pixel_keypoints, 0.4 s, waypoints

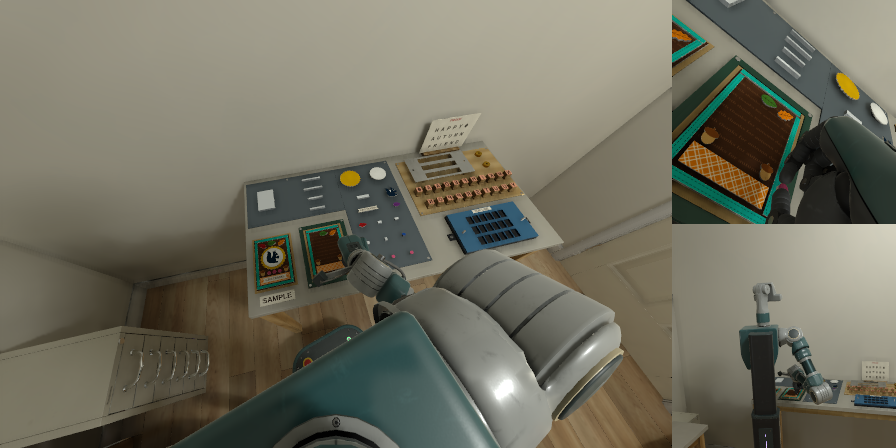R 30 105 675, 0 47 88, -22 -86 46, 0, tips 18 34 107, 19 55 109, 7 44 68, -10 41 61, -21 40 55. Base. Head -28 60. Camera 666, 0 -49 -87

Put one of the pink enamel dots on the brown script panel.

R487529522489555520488550514t500503498i500496498m500500501r500500500l500500501 B500500500
